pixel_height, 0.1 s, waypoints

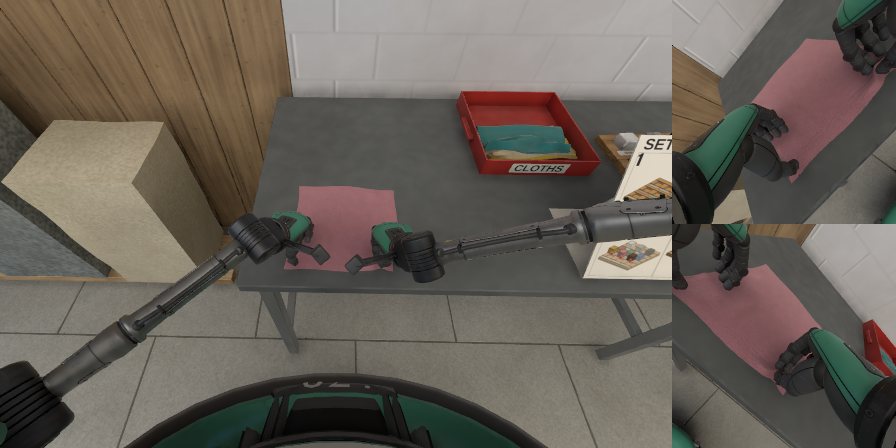R 98 607 338, 0 100 2, -19 -2 98, 3, tips 15 36 124, 21 53 125, 4 55 125, -13 49 122, -28 51 109. L -80 601 358, 0 100 1, -31 1 -95, 47, tips 15 -16 124, 21 -77 125, 4 -78 125, -13 -78 121, -28 -80 109. Base. Head 0 54. Camera 622, 0 82 58, 100 0 0

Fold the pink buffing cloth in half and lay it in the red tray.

R379258012500500500501t500500500i500501500m500500500r500501500l500500500 L299249013499500500499t500499500i500500500m500500500r500500500l500500500 B500500500 E499500
